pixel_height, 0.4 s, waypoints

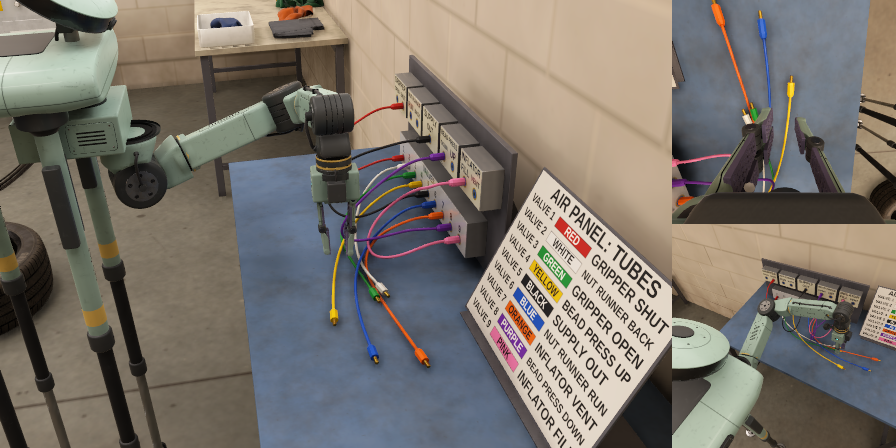R -22 654 1099, 1 100 -9, -100 0 -9, 28. Base. Camera 800, -2 49 87, 100 4 0

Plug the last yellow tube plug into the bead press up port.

R331277087499506500500
